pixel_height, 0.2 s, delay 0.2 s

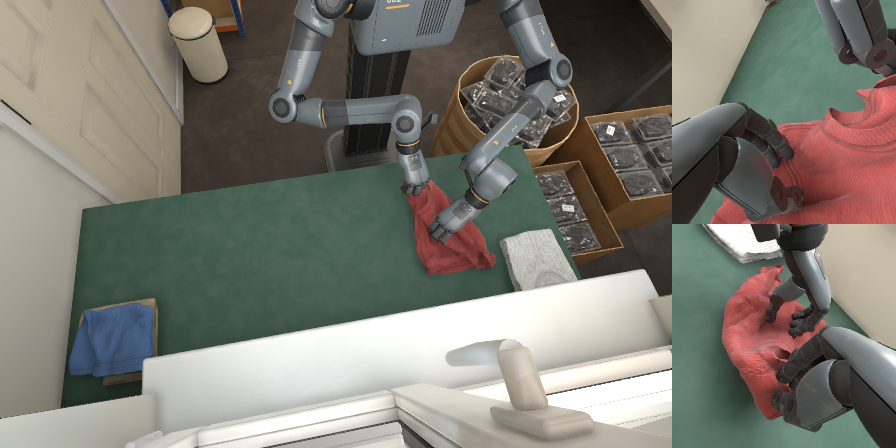R 234 894 496, -2 99 10, 38 11 -92, 0, tips 18 44 121, 25 60 125, 6 58 125, -13 52 121. L 321 939 374, 0 100 0, 76 0 65, 32, tips 17 -23 124, 26 -70 125, 6 -71 125, -15 -71 121. Base. Camera 974, 1 93 38, 100 -1 0

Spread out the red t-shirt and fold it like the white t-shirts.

R410182081t504527486i498477490m500490495r500500500 L439227029500500500499t500500501i500500500r500500500 B500500500
